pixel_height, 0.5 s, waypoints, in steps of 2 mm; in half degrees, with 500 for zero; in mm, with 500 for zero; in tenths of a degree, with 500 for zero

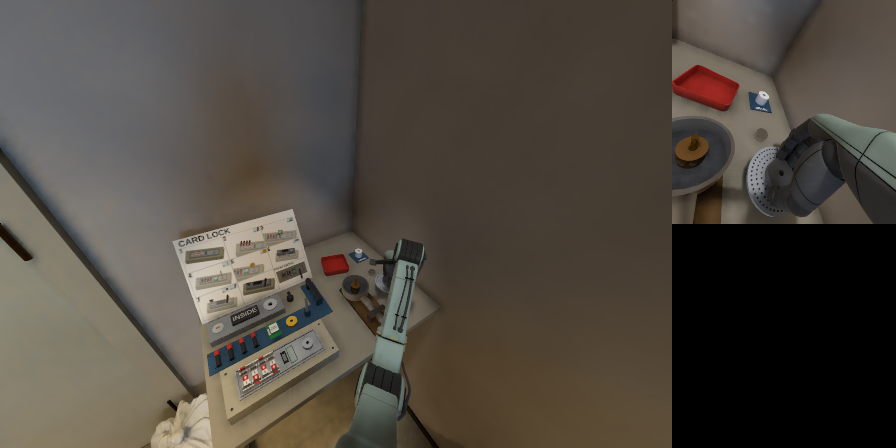R 205 644 613, 0 100 -1, 13 1 99, 39, tips 19 27 148, 31 84 150, 8 84 150, -13 52 67. Base. Camera 1591, 0 54 84, 100 0 0

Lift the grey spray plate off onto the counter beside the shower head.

R386285452501500500485t501512497i499494499m500495499r500500500
